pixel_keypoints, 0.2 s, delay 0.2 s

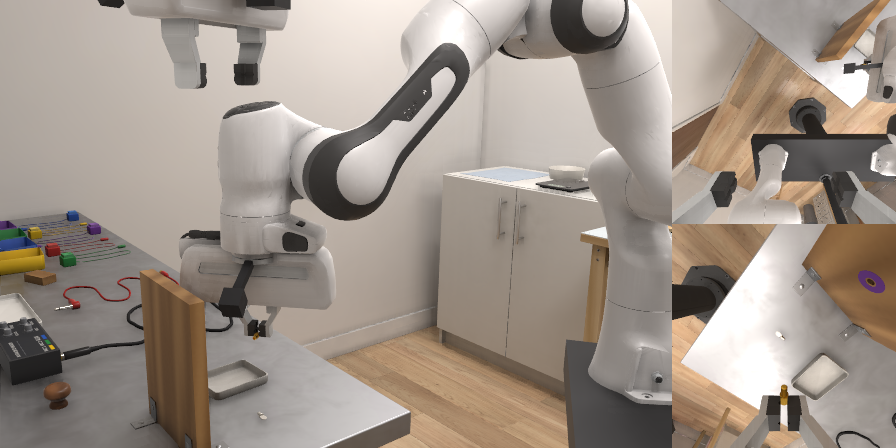R -101 134 850, 0 97 23, -98 -4 18, 5. L -89 -118 503, 0 97 23, 29 -22 93, 80. Camera 452, 0 -97 -23

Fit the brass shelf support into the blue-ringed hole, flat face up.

R377468494386606489377601500 L379088500
